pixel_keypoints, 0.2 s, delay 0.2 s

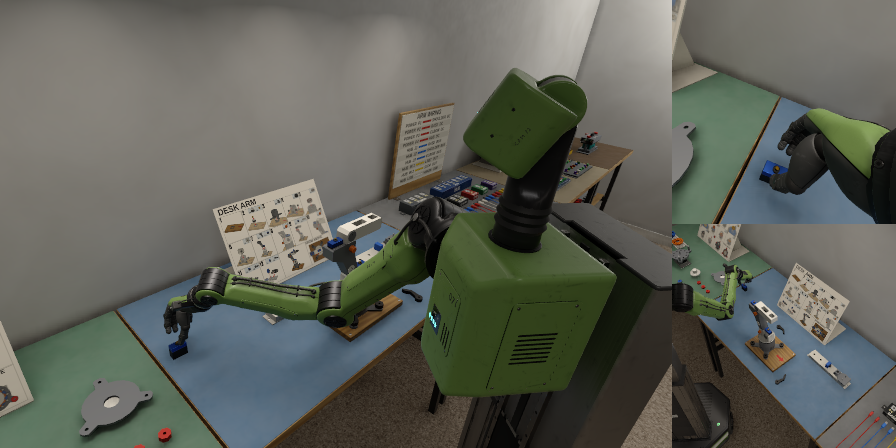R -407 281 1046, -25 92 30, -67 -39 64, 38, tips 15 20 124, 24 73 125, 6 73 125, -10 40 66. Base. Camera 826, 6 -88 -46

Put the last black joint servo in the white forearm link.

R349616514347684516338667511t500500500i500500500m500500500r500501500 B500500500
